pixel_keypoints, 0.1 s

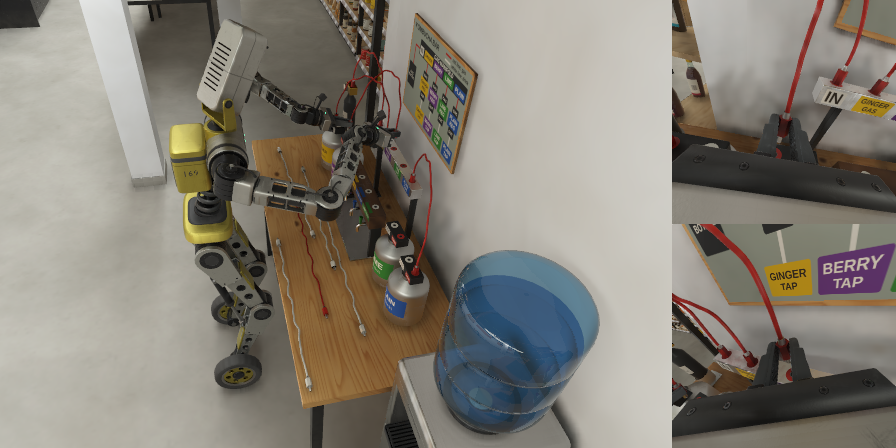R 211 -328 1766, 71 -18 68, 66 52 -54, 16. L 50 -412 2001, 93 8 37, 23 66 -72, 16. Base. Camera 1321, 4 -74 -67

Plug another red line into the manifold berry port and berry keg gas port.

R536370504555365501559368506 L483348507511353506510350500 B500500500
